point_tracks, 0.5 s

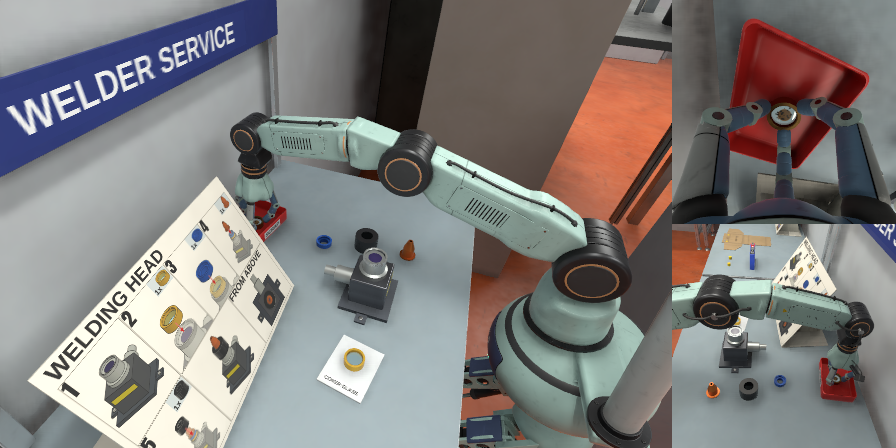R -210 -11 1000, -11 74 66, 81 45 -37, 35, tips 0 -26 146, 22 13 146, -22 12 146. Base. Camera 667, 6 -77 -64
0: (253.5, 181.5, 0.921)
1: (247.2, 214.3, 1.010)
2: (262.6, 223.6, 0.990)
3: (0.000, -0.026, 0.146)
4: (0.022, 0.013, 0.146)
5: (-0.022, 0.012, 0.146)
base: (0.000, 0.000, 0.000)

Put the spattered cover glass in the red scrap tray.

0: (253.6, 182.7, 0.923)
1: (245.8, 214.4, 1.014)
2: (264.1, 225.5, 0.990)
3: (0.000, -0.030, 0.147)
4: (0.026, 0.015, 0.147)
5: (-0.026, 0.014, 0.146)
